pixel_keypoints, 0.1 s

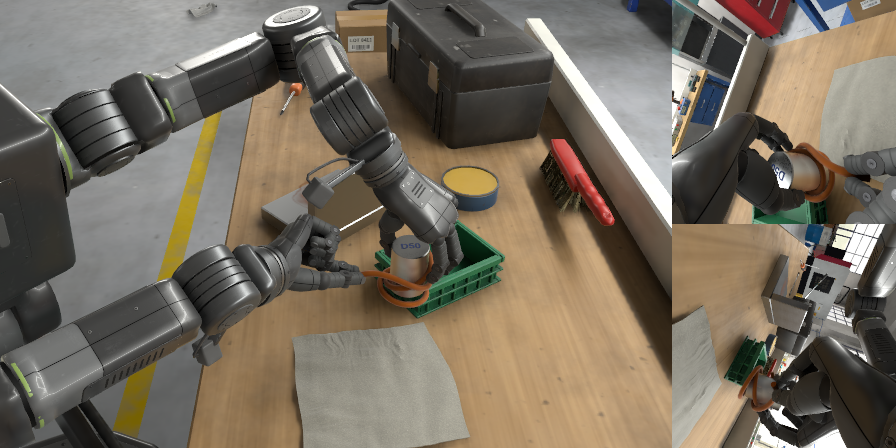R 19 61 884, 88 21 42, -24 -56 79, 0, tips 14 37 125, 16 54 126, 6 45 62, -10 43 56, -22 42 51. L 107 50 916, 6 65 76, -85 -37 38, 49, tips 14 -6 124, 24 -71 127, 7 -70 128, -11 -43 56, -22 -42 51. Camera 1503, 0 -81 -58

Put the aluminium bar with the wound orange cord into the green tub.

R442525537531553531525537534t502517494i503484495m500499501r500500500l500500500 L597439534574519527610542534t504458491i497524493m499524490r500500500l501501500
